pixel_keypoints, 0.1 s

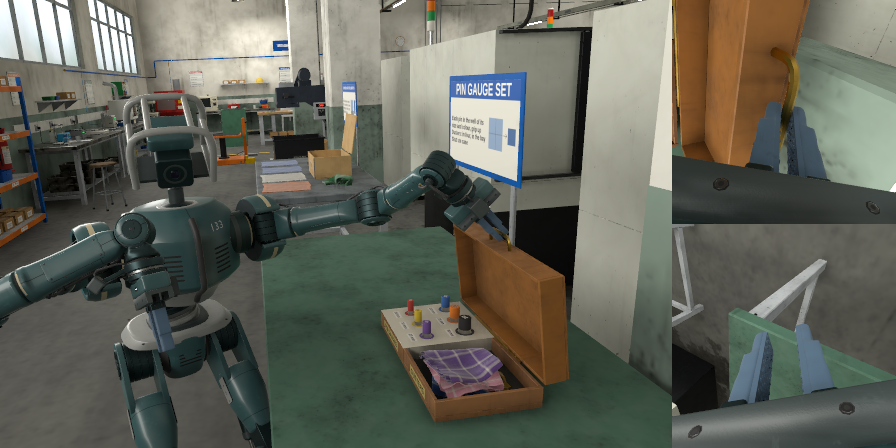R -300 211 927, 29 95 -11, -49 25 83, 22. L 361 18 1162, 71 64 29, 69 -72 -8, 8. Base. Camera 634, -5 -96 -26

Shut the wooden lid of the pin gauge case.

R313580500 L618460498655508498649519497 B500500500
